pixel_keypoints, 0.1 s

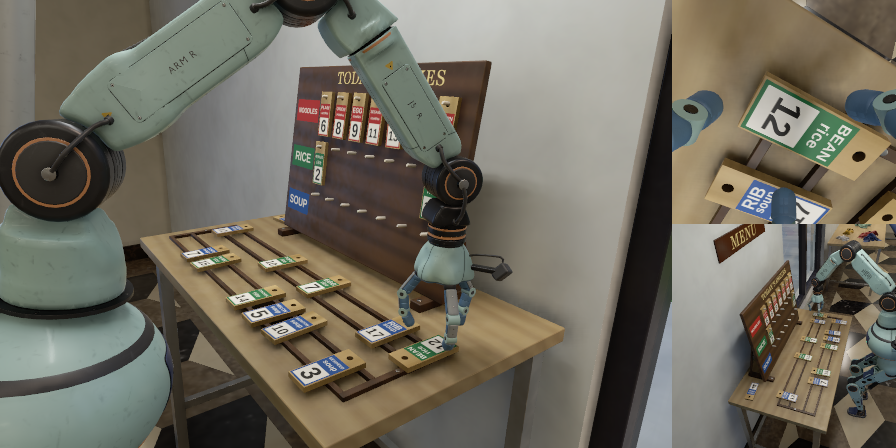R 173 170 786, -1 96 29, -83 15 -53, 84, tips 0 -50 147, 43 25 146, -43 25 146. Base. Camera 1201, 1 -96 -29

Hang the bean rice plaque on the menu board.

R606559504619647500581669508t500512500i490494500m510494500
